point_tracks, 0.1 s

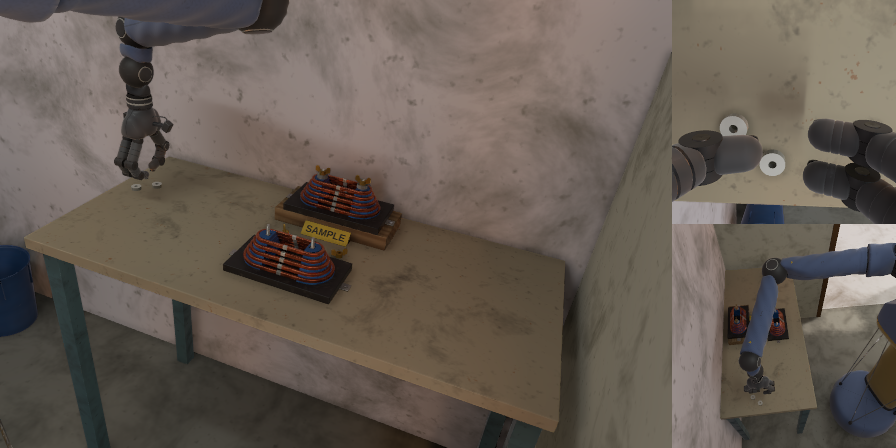R -490 -133 1395, -9 86 50, -38 44 -81, 27, tips 0 -26 159, 15 24 160, -15 24 160. Base. Camera 702, 9 -86 -51
0: (141.4, 128.0, 1.334)
1: (151.8, 168.6, 1.414)
2: (139.7, 175.2, 1.376)
3: (0.000, -0.026, 0.159)
4: (0.015, 0.024, 0.160)
5: (-0.015, 0.024, 0.160)
base: (0.000, 0.000, 0.000)

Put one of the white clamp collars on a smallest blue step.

0: (131.6, 129.4, 1.359)
1: (142.5, 169.0, 1.439)
2: (130.3, 175.7, 1.401)
3: (0.000, -0.025, 0.159)
